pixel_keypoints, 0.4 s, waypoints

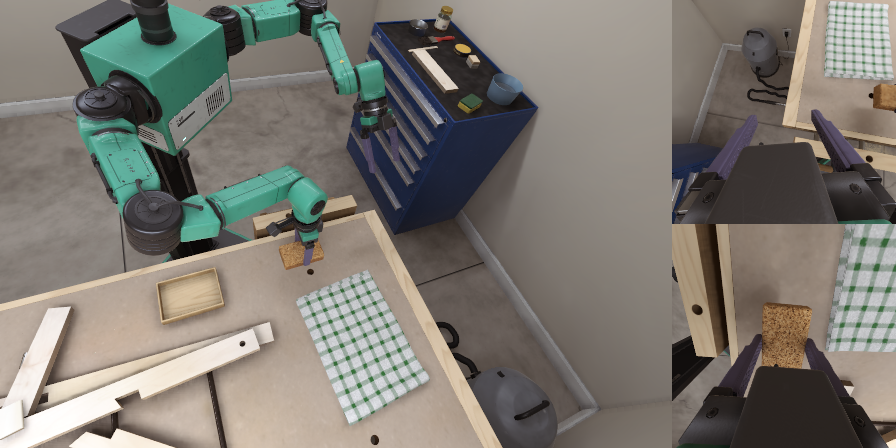R -90 71 925, -14 55 82, 37 80 -48, 61. L 136 -173 962, 23 86 46, -79 44 -42, 80. Camera 897, 14 -55 -82

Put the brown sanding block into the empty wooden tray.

R471482444463506448472539452 L546317448539396450566377452
